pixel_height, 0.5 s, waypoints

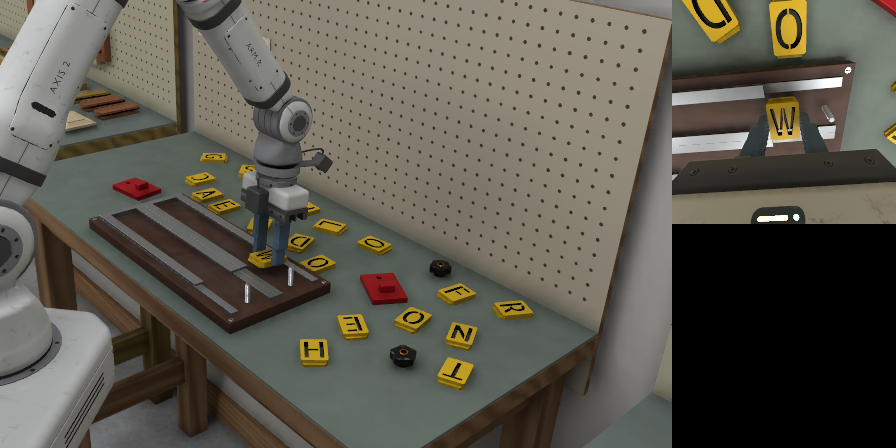R -75 598 1122, -7 100 -7, 67 0 -74, 37. Base. Camera 651, 2 43 90, 100 -6 0

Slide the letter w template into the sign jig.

R267256045500500500493 B499500500
